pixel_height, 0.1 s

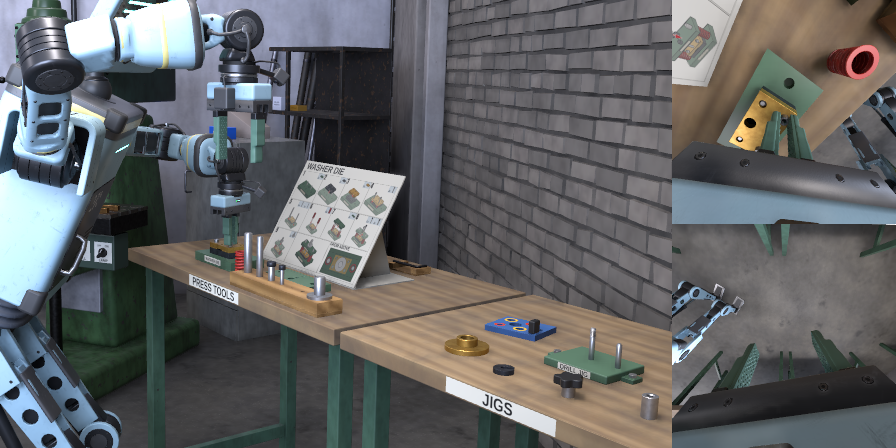R -164 145 1553, 0 100 -1, 78 -1 -63, 74. L -266 442 2325, 0 100 0, -52 0 -85, 12. Base. Camera 514, 0 17 99, 100 -2 0

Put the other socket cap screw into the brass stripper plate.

R238153369 L229239072500451500510 B500500500
